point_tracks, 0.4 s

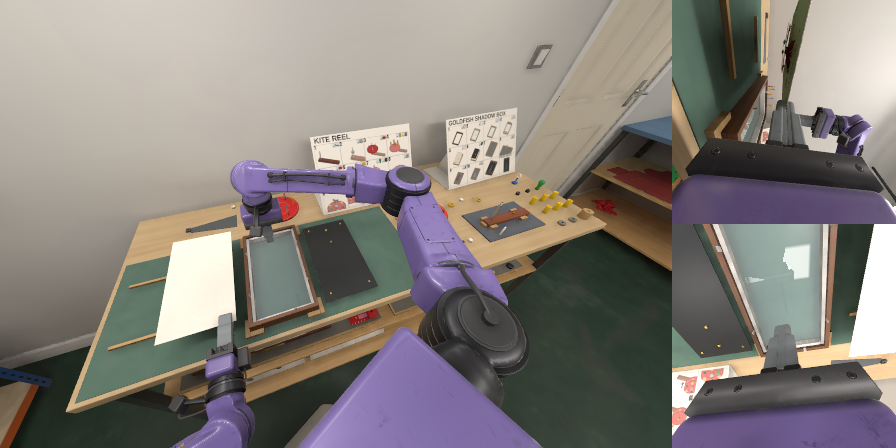R -193 36 650, -3 65 76, -94 23 -24, 0. L -257 226 524, -33 -66 67, 6 -73 -69, 0. Base. Head -43 45. Camera 623, 0 -71 -71
0: (259.0, 206.3, 0.559)
1: (271.8, 234.7, 0.652)
2: (264.8, 236.4, 0.647)
10: (225.4, 377.1, 0.444)
11: (223.9, 317.6, 0.518)
12: (226.3, 321.3, 0.531)
base: (0.000, 0.000, 0.000)
head: (-0.751, 0.786)

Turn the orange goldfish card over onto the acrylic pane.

0: (259.0, 206.3, 0.558)
1: (271.8, 234.7, 0.652)
2: (264.8, 236.4, 0.647)
10: (286.0, 354.8, 0.472)
11: (276.8, 301.6, 0.547)
12: (278.3, 305.6, 0.561)
head: (-0.750, 0.786)
